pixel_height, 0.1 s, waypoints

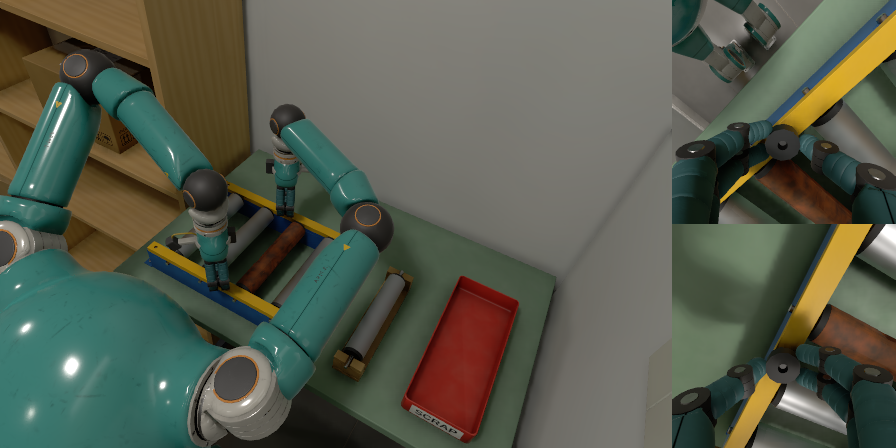R -53 768 803, -1 100 -1, 1 -1 -100, 24, tips 0 -23 146, 12 18 146, -12 17 146. L -175 769 586, 0 100 1, -23 -1 97, 23, tips 0 21 145, 12 -18 146, -12 -20 147. Base. Camera 861, 6 71 70, 100 -9 0

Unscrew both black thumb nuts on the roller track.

R286205093500593500513t500495499i500507500m500508500 L218274094500594500515t500509500i500492500m500493500 B500500500
